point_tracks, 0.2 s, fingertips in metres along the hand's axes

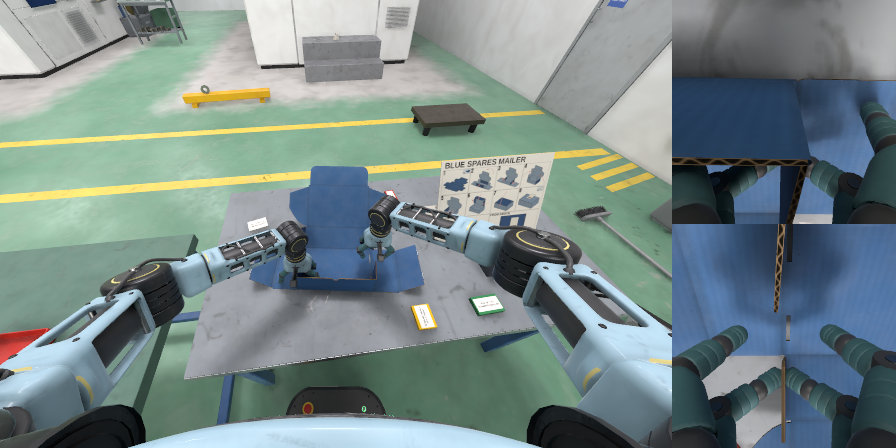R 127 91 764, 0 56 83, -100 -2 1, 55, tips 19 -36 131, 19 36 131, -19 6 125, -19 -7 125. L -117 176 756, 0 64 77, -100 -2 1, 112, tips 18 67 130, 19 -67 131, -19 -6 123, -19 7 124. Base. Head 0 50. Camera 706, 0 -64 -77
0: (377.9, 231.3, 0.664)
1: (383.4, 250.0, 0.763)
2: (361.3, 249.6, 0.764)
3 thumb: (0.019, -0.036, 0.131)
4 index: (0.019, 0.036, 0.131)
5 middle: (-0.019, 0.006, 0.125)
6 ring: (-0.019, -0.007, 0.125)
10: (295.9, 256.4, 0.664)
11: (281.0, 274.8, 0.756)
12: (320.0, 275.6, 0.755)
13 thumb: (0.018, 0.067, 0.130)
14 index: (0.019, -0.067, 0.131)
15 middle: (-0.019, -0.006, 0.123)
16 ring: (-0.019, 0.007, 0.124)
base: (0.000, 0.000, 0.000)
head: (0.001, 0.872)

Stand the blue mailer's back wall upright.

0: (377.5, 236.8, 0.666)
1: (383.4, 256.5, 0.761)
2: (361.0, 255.9, 0.763)
5 middle: (-0.019, -0.009, 0.116)
6 ring: (-0.019, 0.008, 0.116)
10: (296.8, 258.7, 0.674)
11: (282.1, 276.6, 0.764)
12: (318.1, 277.5, 0.767)
13 thumb: (0.019, 0.066, 0.131)
14 index: (0.019, -0.062, 0.133)
15 middle: (-0.019, 0.009, 0.115)
16 ring: (-0.019, -0.009, 0.116)
